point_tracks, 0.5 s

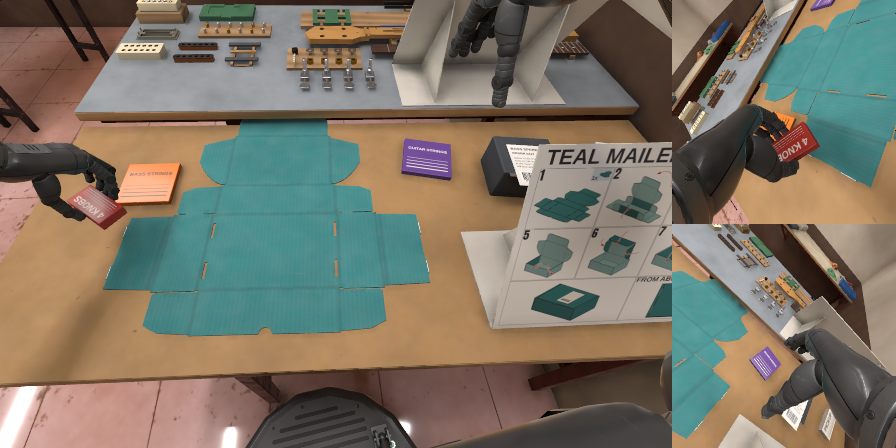R 185 -201 423, -2 57 82, -21 -81 55, 96, tips 15 -12 123, 21 106 124, 4 106 125, -13 107 122, -28 104 102. L -407 -37 547, -2 58 81, -58 66 -48, 40, tips 16 -17 124, 21 -73 126, 4 -72 125, -13 -72 122, -27 -69 110. Base. Head -12 50. Camera 1317, 2 -57 -82
0: (522.0, -45.0, 0.325)
1: (498.7, 95.7, 0.391)
2: (457.9, 47.3, 0.456)
3: (0.015, -0.012, 0.123)
4: (0.021, 0.106, 0.124)
5: (0.004, 0.106, 0.125)
6: (-0.013, 0.107, 0.122)
7: (-0.028, 0.104, 0.102)
10: (42.9, 146.4, 0.449)
11: (76.7, 212.7, 0.532)
12: (110.3, 190.4, 0.561)
13: (0.016, -0.017, 0.124)
14: (0.021, -0.073, 0.126)
15: (0.004, -0.072, 0.125)
16: (-0.013, -0.072, 0.122)
17: (-0.027, -0.069, 0.110)
base: (0.000, 0.000, 0.000)
head: (-0.217, 0.879)

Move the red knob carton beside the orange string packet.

0: (522.4, -44.9, 0.325)
1: (498.8, 95.8, 0.392)
2: (458.1, 47.3, 0.456)
10: (93.2, 105.6, 0.535)
11: (124.0, 167.2, 0.621)
12: (134.5, 151.0, 0.647)
13: (0.014, -0.029, 0.122)
14: (0.021, -0.066, 0.125)
15: (0.004, -0.069, 0.124)
16: (-0.012, -0.069, 0.121)
17: (-0.027, -0.070, 0.109)
